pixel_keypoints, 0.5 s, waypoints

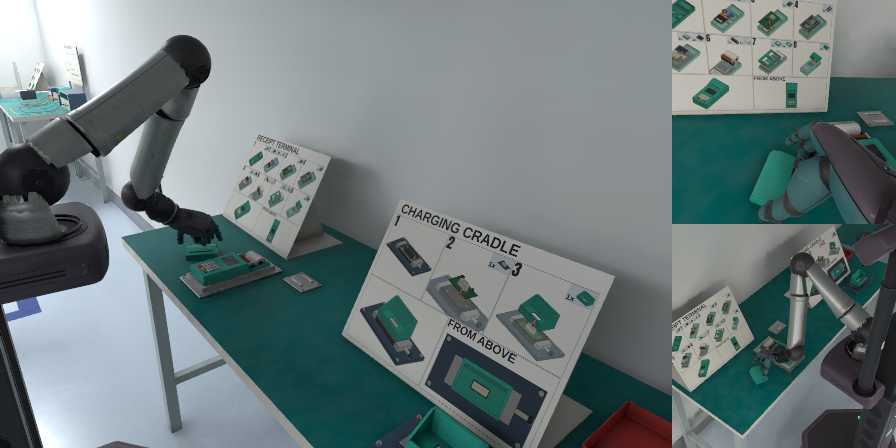R -370 41 1330, -9 62 78, 98 -8 17, 62, tips 15 -5 124, 15 99 125, 6 44 74, -10 40 66, -22 39 60. Base. Camera 583, 0 -93 -37

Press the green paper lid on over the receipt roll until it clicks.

R359490507351533506379530505t500500500i500501500m500500500r500500500l500500500 B500500500
